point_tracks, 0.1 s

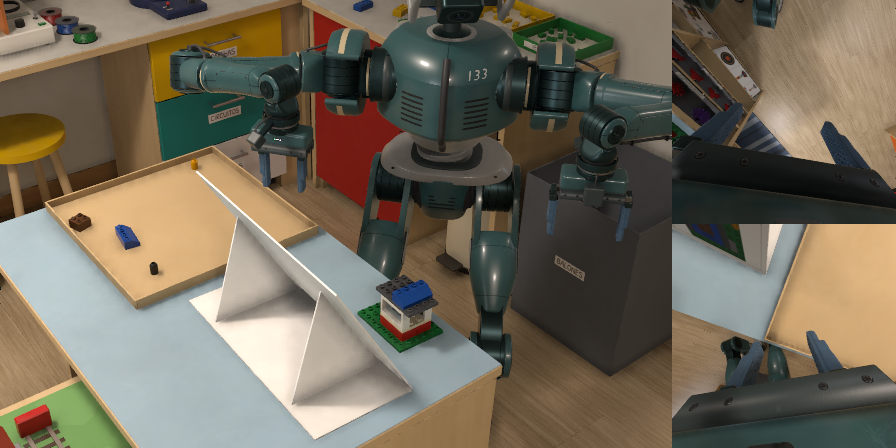R -101 -81 1829, 1 83 55, -95 -16 26, 61. L 448 10 1692, 0 83 55, 98 10 -15, 110. Base. Camera 1079, 0 -83 -55
0: (280.8, 126.4, 1.763)
1: (302.9, 184.5, 1.818)
2: (263.7, 178.1, 1.839)
10: (593.9, 171.2, 1.626)
11: (621.1, 232.3, 1.683)
12: (547.2, 225.2, 1.702)
base: (0.000, 0.000, 0.000)

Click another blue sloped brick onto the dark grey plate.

0: (254.0, 126.2, 1.775)
1: (275.6, 185.1, 1.827)
2: (239.1, 176.3, 1.856)
10: (593.8, 171.2, 1.626)
11: (621.1, 232.3, 1.683)
12: (547.2, 225.2, 1.702)
